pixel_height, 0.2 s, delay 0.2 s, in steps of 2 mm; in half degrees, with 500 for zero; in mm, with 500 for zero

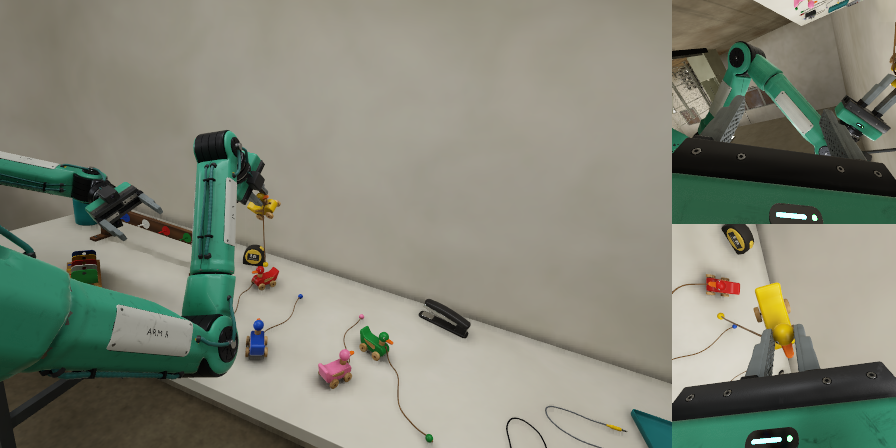R -146 285 876, 33 63 71, 22 -78 59, 23. L -400 362 784, 85 13 -51, 50 -50 71, 87. Camera 1451, 6 35 94, 99 -17 0

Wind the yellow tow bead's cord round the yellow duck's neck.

R265223543500569510478 L136224541565511460508
